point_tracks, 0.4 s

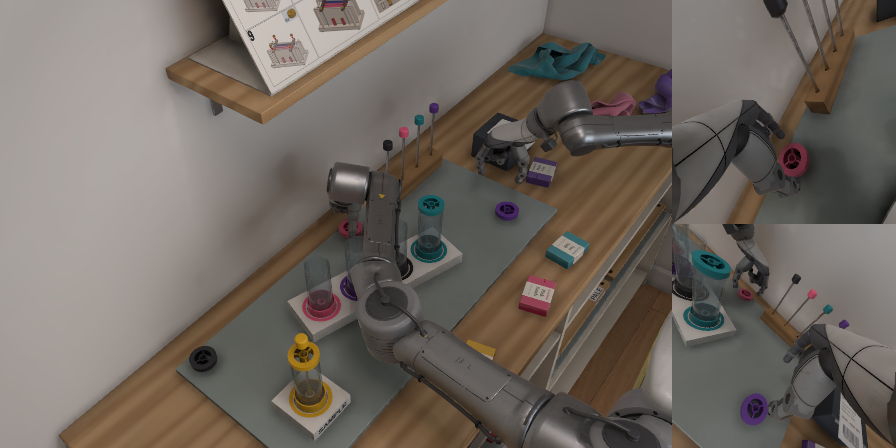R 365 -111 1454, 6 72 69, -87 -30 39, 45, tips 12 9 134, 16 93 136, 7 47 80, -11 43 71. L 33 -10 1500, 6 72 69, 17 68 -72, 44, tips 12 -9 134, 17 -92 136, 7 -47 80, -11 -44 71. Base. Camera 1084, -6 -72 -69
0: (505.3, 129.0, 1.371)
1: (513.0, 177.0, 1.441)
2: (484.9, 169.1, 1.467)
3: (0.012, 0.009, 0.134)
4: (0.016, 0.093, 0.136)
5: (0.007, 0.047, 0.080)
6: (-0.011, 0.043, 0.071)
10: (346.7, 178.9, 1.417)
11: (351.9, 228.3, 1.477)
12: (346.6, 209.5, 1.523)
13: (0.012, -0.009, 0.134)
14: (0.017, -0.092, 0.136)
15: (0.007, -0.047, 0.080)
16: (-0.011, -0.044, 0.071)
base: (0.000, 0.000, 0.000)

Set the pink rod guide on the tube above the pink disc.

0: (505.2, 129.0, 1.371)
1: (512.9, 177.0, 1.442)
2: (484.8, 169.1, 1.467)
4: (0.016, 0.092, 0.136)
6: (-0.011, 0.043, 0.070)
10: (347.3, 184.5, 1.429)
11: (352.0, 232.0, 1.492)
12: (347.5, 215.8, 1.532)
13: (0.013, -0.015, 0.134)
14: (0.017, -0.083, 0.136)
15: (0.007, -0.048, 0.079)
